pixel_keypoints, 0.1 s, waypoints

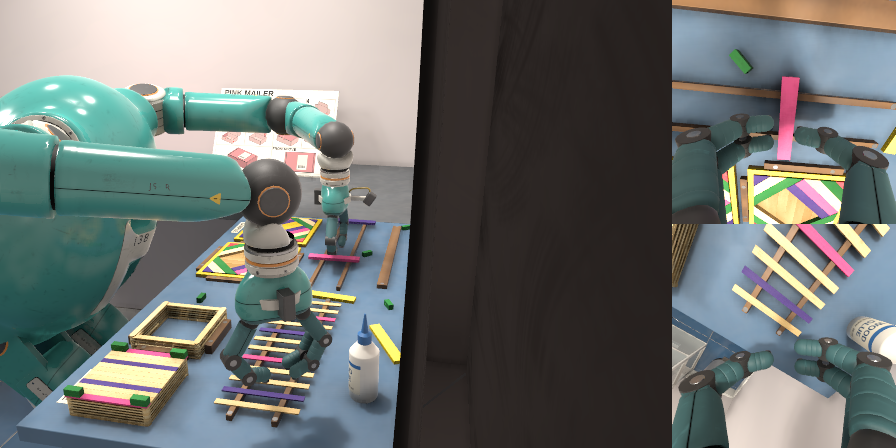R -70 186 660, 1 94 35, 88 -17 44, 20, tips 0 -19 129, 12 18 131, -12 18 131. L -2 55 1140, 0 94 35, -15 35 -92, 20, tips 0 19 129, 12 -18 130, -12 -18 131. Base. Camera 1272, 0 -94 -34

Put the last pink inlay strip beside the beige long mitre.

R436594501425733499458717502t500500500i500499500m500500500 L498456500497543500499532500t500500500i500500501m500500500 B500500500
